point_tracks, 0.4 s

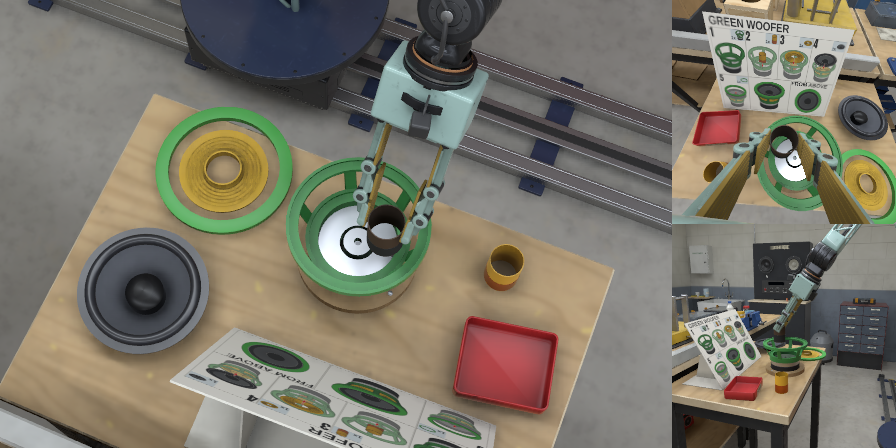R 73 -12 1531, -22 74 63, -91 -39 14, 51. Camera 1661, 0 -35 -94
0: (411.6, 144.7, 1.455)
1: (412.6, 224.0, 1.526)
2: (364.9, 203.9, 1.536)

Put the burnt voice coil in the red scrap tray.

0: (462.5, 184.5, 1.429)
1: (466.2, 261.7, 1.500)
2: (421.6, 250.2, 1.506)
